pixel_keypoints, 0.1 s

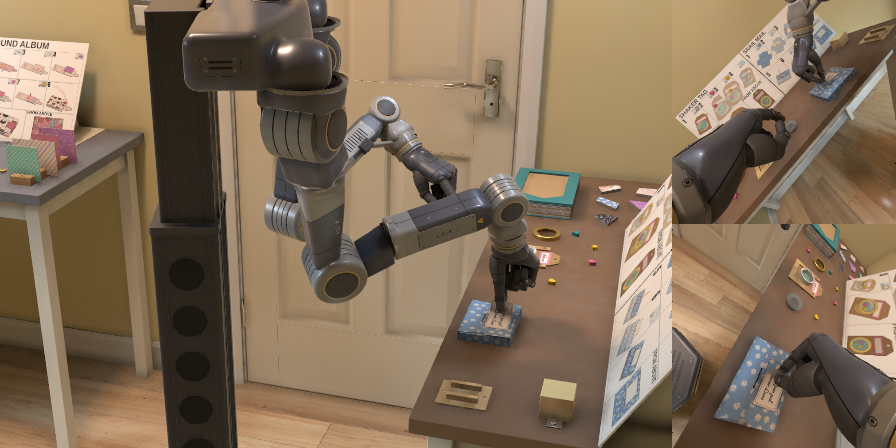R 298 143 1772, -6 98 19, 43 -15 89, 0, tips 16 41 124, 17 52 125, 6 45 65, -10 42 57, -22 41 52. L 208 -18 1988, 19 95 23, -75 -1 66, 0, tips 32 -78 94, 29 -110 122, 5 -40 64, -10 -38 58, -22 -38 54. Base. Camera 857, -1 -92 -38

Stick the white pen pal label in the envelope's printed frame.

R668526491662623500665616500t502508498i501494498m500500500r500500500l500500500 L591399500597485501607485499t500500500i500500499m500500500r500500500l500500500 B500500500
